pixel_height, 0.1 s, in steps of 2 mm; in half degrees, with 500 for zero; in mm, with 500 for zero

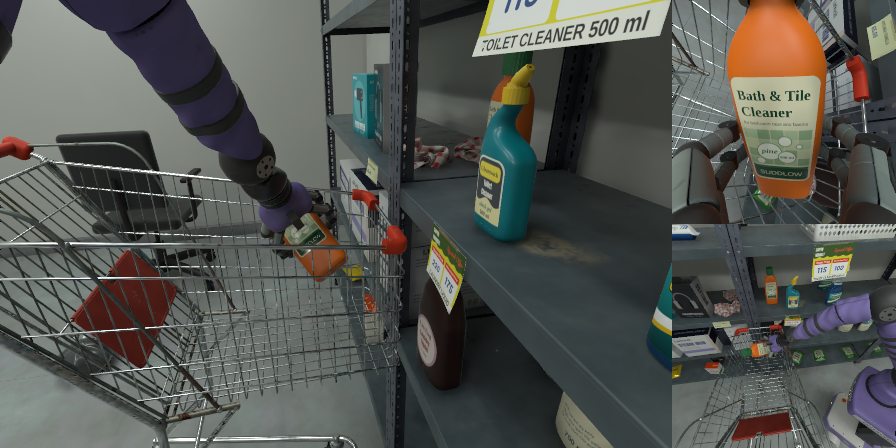R -73 300 679, 21 74 64, 82 -49 29, 74, tips 19 -47 147, 18 42 147, -18 43 147, -18 -47 146. Camera 1204, -2 39 92, 100 4 0

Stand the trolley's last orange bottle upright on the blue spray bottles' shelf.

R306218465513513502485t500523497i500461490m500459489r500544490
